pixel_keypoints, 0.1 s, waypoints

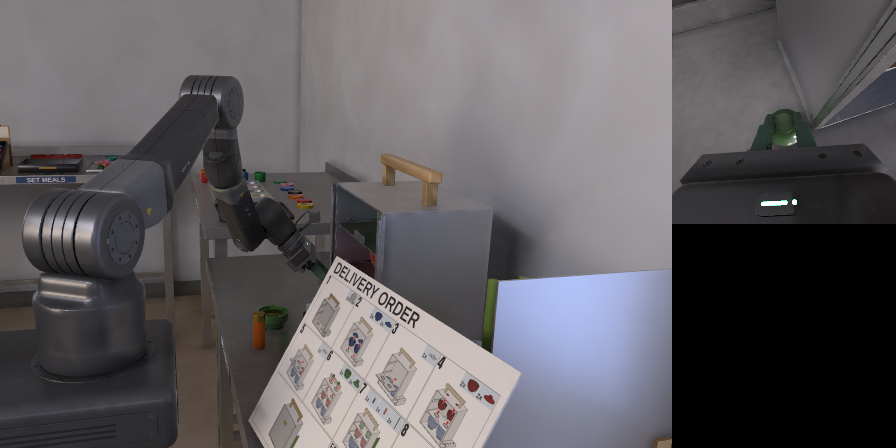R -14 140 1472, 69 70 19, 3 24 -97, 28. Base. Camera 1306, 3 -97 -24

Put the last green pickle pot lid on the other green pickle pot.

R444523497478572488477575506 B500499500
